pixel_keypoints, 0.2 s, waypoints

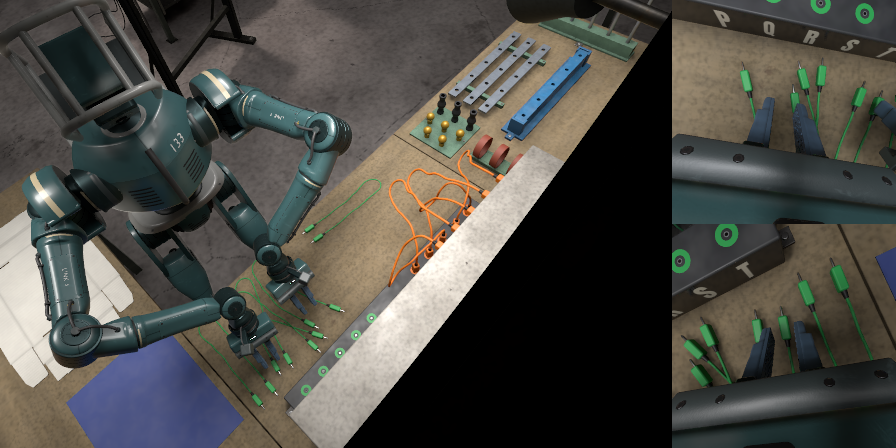R -168 343 1084, 36 78 51, -83 52 -21, 25. L -74 212 1115, 42 73 54, -73 62 -28, 23. Base. Camera 1134, -9 -50 -86

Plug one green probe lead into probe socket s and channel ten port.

R414659512443697511429711511 L449574500 B500500500
